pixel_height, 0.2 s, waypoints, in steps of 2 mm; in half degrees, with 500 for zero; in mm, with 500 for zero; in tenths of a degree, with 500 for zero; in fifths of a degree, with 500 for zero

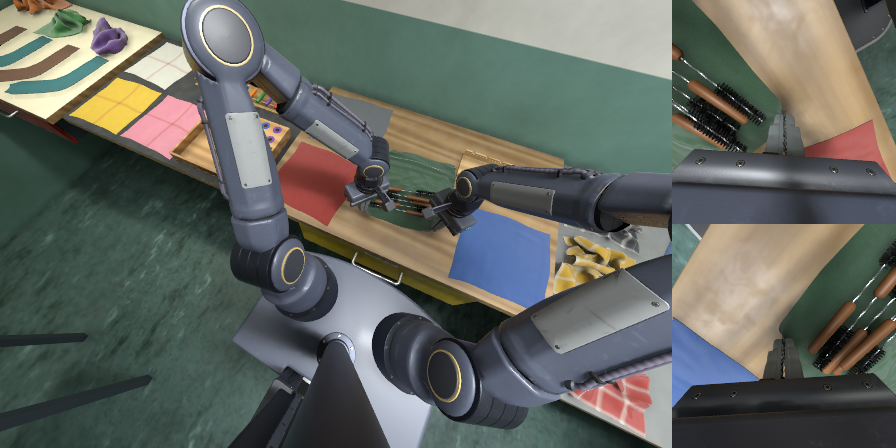R 294 617 264, 0 100 0, -42 0 91, 2. L 81 618 332, 0 100 1, -91 1 -42, 2. Base. Head 30 66. Camera 1464, 0 92 40, 100 0 0

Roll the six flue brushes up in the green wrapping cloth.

R434232424500504500501 L359210423500504500501 B500500500
